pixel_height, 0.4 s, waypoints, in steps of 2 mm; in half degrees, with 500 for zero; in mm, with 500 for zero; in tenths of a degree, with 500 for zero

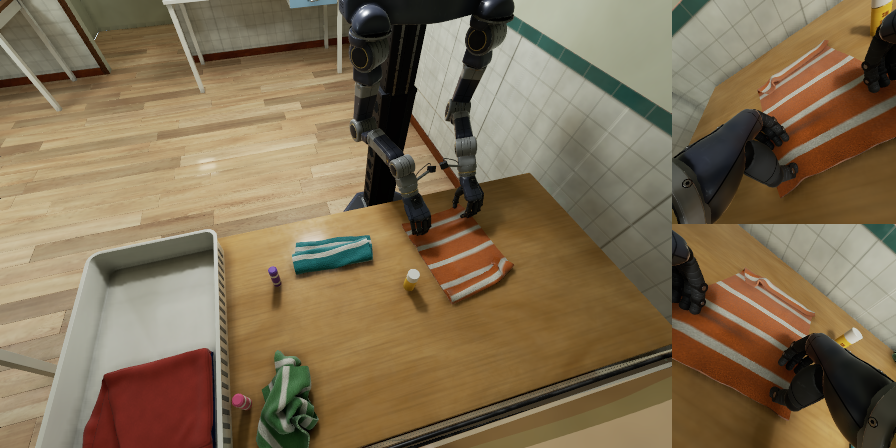R 300 895 657, 13 99 0, 38 -5 -92, 36, tips 15 21 125, 21 72 126, 4 73 125, -13 73 121, -28 75 109. L 464 894 724, -9 99 -9, -38 5 92, 36, tips 15 -22 125, 21 -72 125, 4 -72 125, -12 -73 121, -28 -75 109. Base. Camera 1733, -1 80 59, 100 1 0

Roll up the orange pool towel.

R416224415496499502501t500500500i500500500m500500500r500500500l500500500 L456208415500498496501t500500500i500500500m500500500r500500500l500500500 B500500500
